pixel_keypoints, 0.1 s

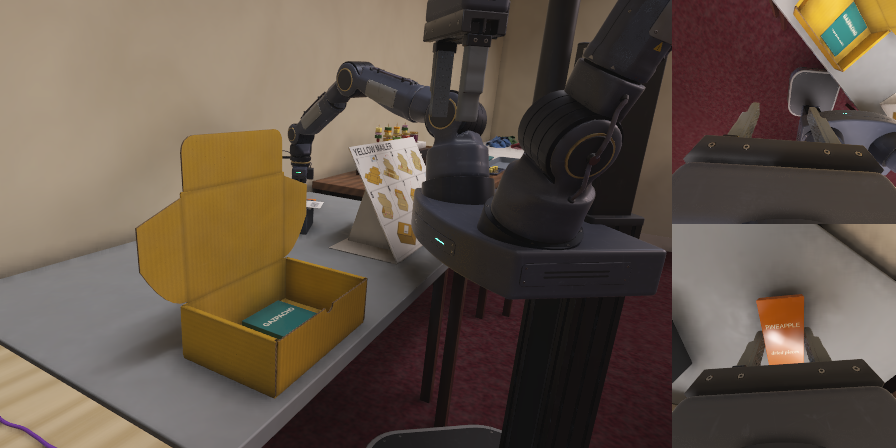R -124 -79 1572, -5 96 28, -1 -28 96, 54. L 131 -130 522, -5 96 28, -16 -28 95, 70. Base. Camera 396, 5 -96 -28

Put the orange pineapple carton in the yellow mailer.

R464396486462453489463446484 L628153499600324500631329500 B500500500
